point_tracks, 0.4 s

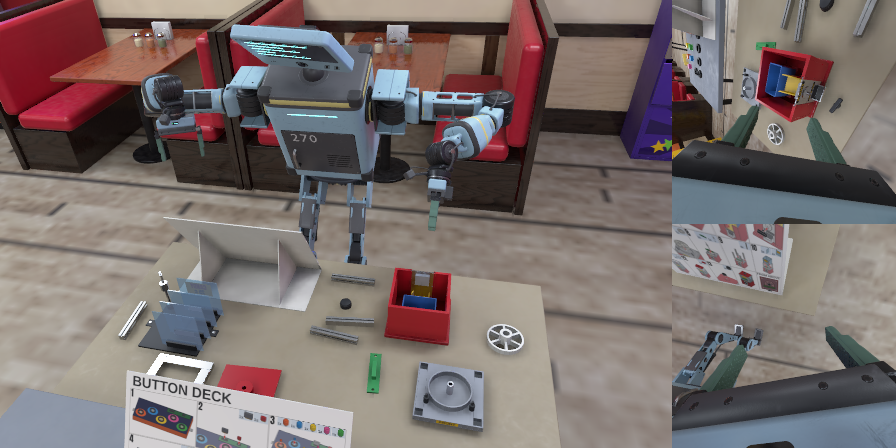R -487 -221 1594, 8 90 43, -98 15 -13, 110. L 272 3 1415, -15 98 -10, 18 13 97, 68. Base. Camera 1074, -5 -81 -58
0: (174.2, 116.2, 1.542)
1: (203.0, 151.0, 1.603)
2: (161.3, 156.2, 1.586)
10: (436.6, 182.6, 1.427)
11: (431.2, 225.9, 1.458)
12: (431.2, 222.1, 1.372)
base: (0.000, 0.000, 0.000)

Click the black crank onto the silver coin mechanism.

0: (174.1, 116.3, 1.542)
1: (202.9, 151.0, 1.603)
2: (161.3, 156.2, 1.586)
10: (436.6, 201.6, 1.447)
11: (423.8, 240.2, 1.499)
12: (438.5, 245.0, 1.416)
